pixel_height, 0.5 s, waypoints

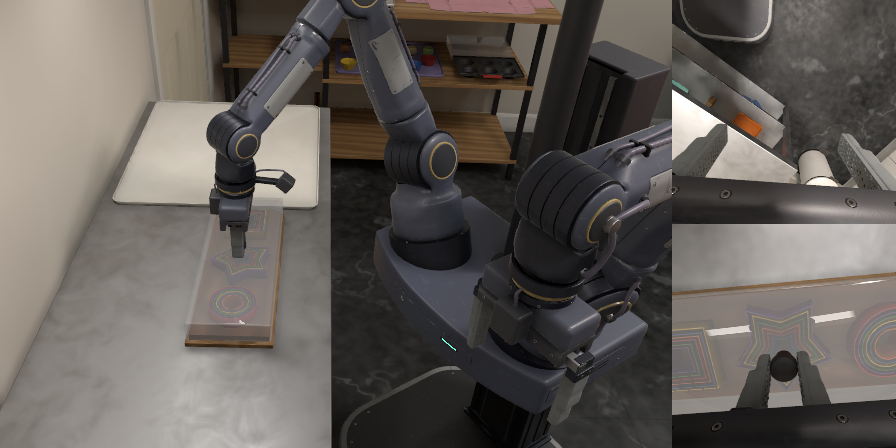R -143 760 950, 0 100 0, 1 0 -100, 25. L 216 542 477, 0 100 0, 54 0 -84, 110. Base. Camera 833, 3 60 80, 100 -4 0

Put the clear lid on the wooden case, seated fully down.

R238246068500500500490 L515371291
